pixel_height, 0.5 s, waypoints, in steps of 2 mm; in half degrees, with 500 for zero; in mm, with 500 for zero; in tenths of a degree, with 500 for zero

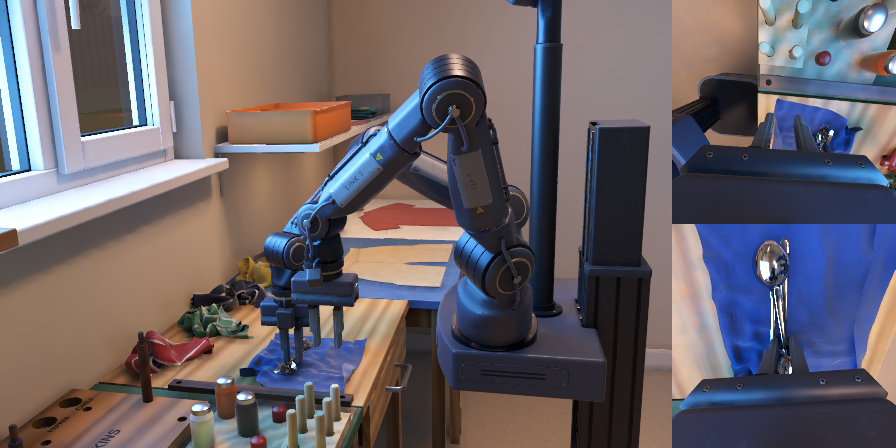R -110 567 1256, 1 100 0, 98 -1 -18, 15. L -33 471 1107, 0 100 0, -97 0 24, 28. Base. Camera 1353, -1 23 97, 100 4 0

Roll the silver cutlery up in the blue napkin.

R287337409501500501506 L326339441 B500500500
